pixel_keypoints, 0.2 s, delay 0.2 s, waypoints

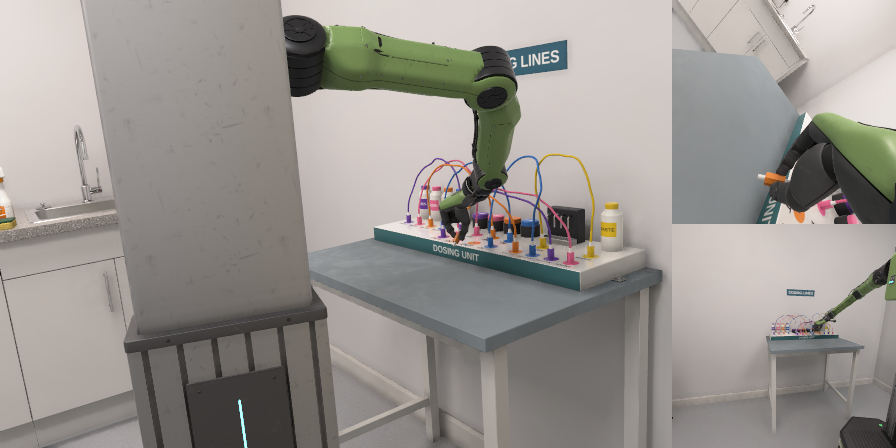R 304 25 1404, 22 84 50, -64 -26 72, 2, tips 17 35 124, 17 58 125, 7 45 63, -10 43 56. Base. Camera 1220, -9 -98 -19

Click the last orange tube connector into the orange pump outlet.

R604449517620501526615499522t501515495i502484494m500499501r500499501 B500500500
